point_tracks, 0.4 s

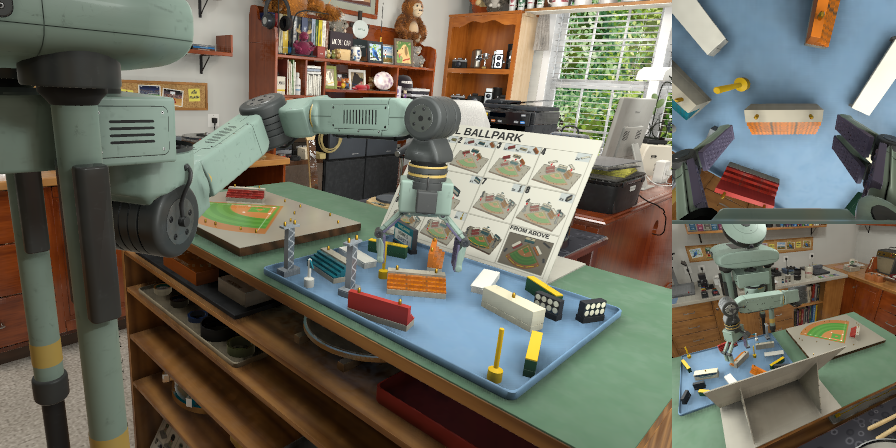R 141 68 862, -5 96 27, 99 8 -9, 116. Base. Camera 349, 5 -96 -27
0: (423.9, 194.2, 0.829)
1: (377.6, 259.1, 0.868)
2: (457.1, 265.8, 0.855)
base: (0.000, 0.000, 0.000)

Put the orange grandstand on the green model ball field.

0: (422.8, 206.3, 0.837)
1: (377.0, 270.2, 0.875)
2: (455.7, 276.7, 0.864)
